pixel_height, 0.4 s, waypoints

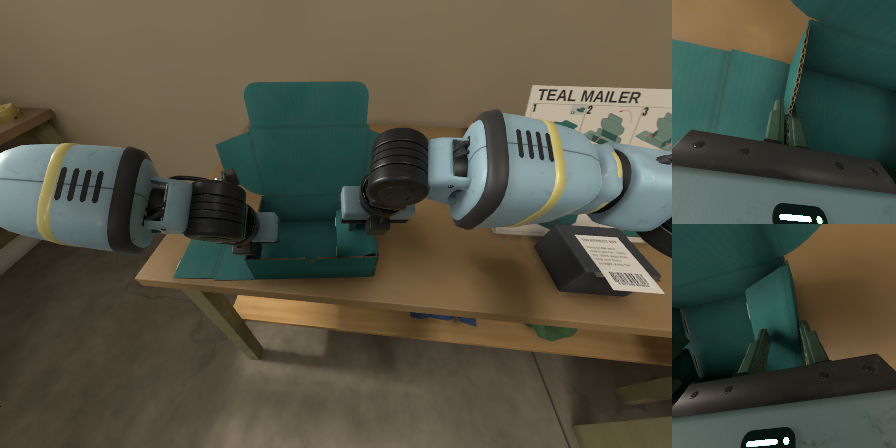R 55 365 329, -9 91 40, 100 7 7, 40. L -160 412 335, -1 86 50, 100 0 3, 3. Base. Head 0 48. Camera 438, 0 74 67, 100 0 0

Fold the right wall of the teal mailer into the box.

R362229042495503492490 L261238019499500500501 B500500500
